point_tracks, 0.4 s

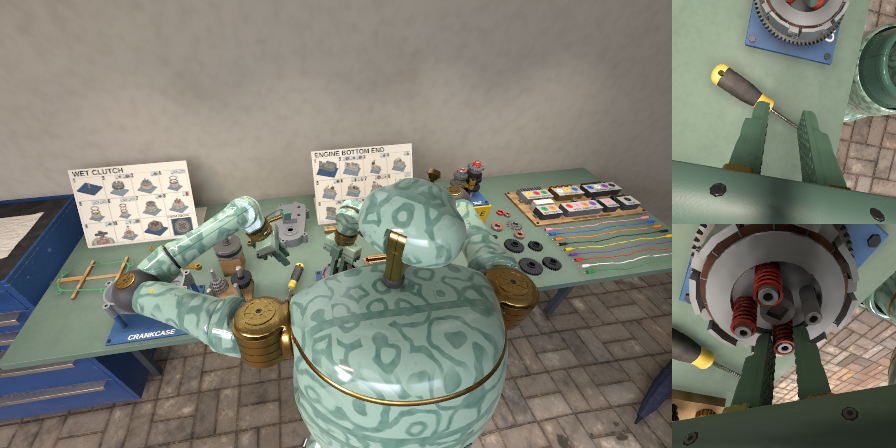R 1 158 988, -20 88 43, 80 40 -44, 17. L -154 102 929, 41 64 66, 15 66 -74, 25. Base. Camera 865, -1 -75 -67
0: (343.3, 240.2, 0.937)
1: (330.8, 269.5, 0.996)
2: (340.0, 274.8, 0.980)
10: (261.8, 232.3, 0.850)
11: (284.4, 262.3, 0.912)
12: (284.0, 251.3, 0.945)
base: (0.000, 0.000, 0.000)

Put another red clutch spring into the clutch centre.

0: (343.2, 241.2, 0.940)
1: (332.9, 271.4, 0.996)
2: (337.8, 274.3, 0.987)
10: (261.9, 232.3, 0.851)
11: (284.5, 262.2, 0.913)
12: (284.0, 251.2, 0.946)
